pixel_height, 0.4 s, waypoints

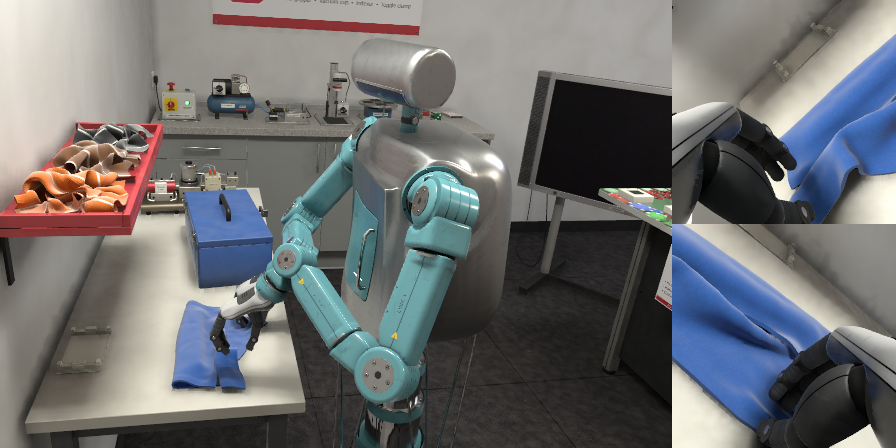R -157 752 1207, -2 100 0, -99 -2 16, 19, tips 15 29 124, 21 63 125, 4 63 125. L -157 685 1014, -2 100 0, 98 2 19, 32, tips 15 -23 124, 21 -70 125, 4 -71 125. Base. Camera 768, 2 37 93, 100 -6 0

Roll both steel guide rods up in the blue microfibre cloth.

R247323012500500500489t500507500i500495501m500494501 L237344083t500500500i499500501m500500500 B500500500
